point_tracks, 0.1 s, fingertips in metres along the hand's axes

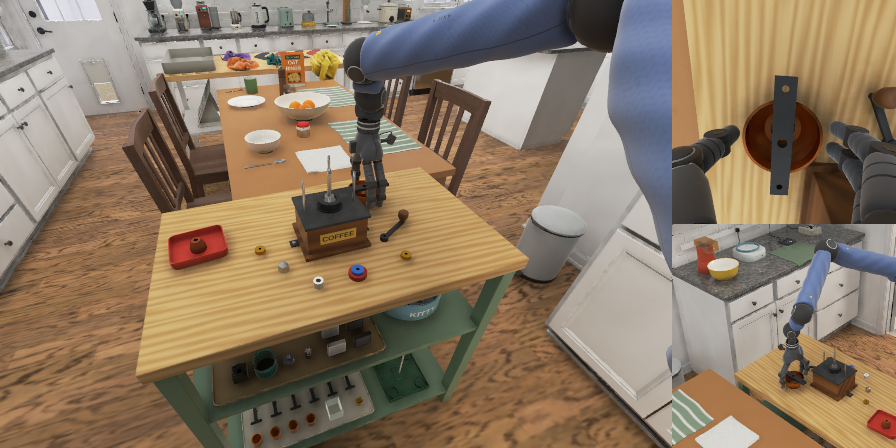R 84 -104 908, 0 79 61, 33 58 -75, 117, tips 0 -70 177, 15 69 178, -15 69 178. Base. Head -3 38. Camera 526, 0 -79 -62
0: (365.9, 149.8, 0.835)
1: (354.9, 177.1, 0.959)
2: (373.4, 199.9, 0.857)
3 thumb: (0.000, -0.070, 0.177)
4 index: (0.015, 0.069, 0.178)
5 middle: (-0.015, 0.069, 0.178)
base: (0.000, 0.000, 0.000)
head: (-0.044, 0.660)

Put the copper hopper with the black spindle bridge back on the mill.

0: (366.1, 149.9, 0.835)
1: (355.7, 177.9, 0.956)
2: (372.7, 199.0, 0.862)
3 thumb: (0.000, -0.061, 0.177)
4 index: (0.015, 0.062, 0.178)
5 middle: (-0.015, 0.062, 0.178)
head: (-0.041, 0.661)
